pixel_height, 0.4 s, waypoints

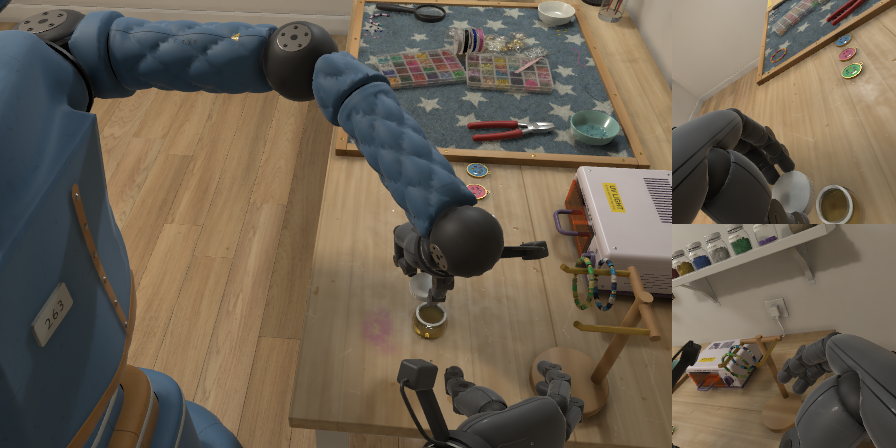R 160 523 300, 4 57 82, 100 0 -5, 72, tips 17 3 123, 28 91 125, 6 91 125, -13 40 67. L 119 626 510, 0 100 0, 24 1 -97, 37, tips 17 -19 123, 26 -73 124, 6 -73 124, -13 -42 58. Camera 742, 0 71 70, 100 1 0

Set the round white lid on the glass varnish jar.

R500379219500500500499t500500501i500500500m500500500r500500500 L431287095500500500485t500494499i500504499m500503499r500500500
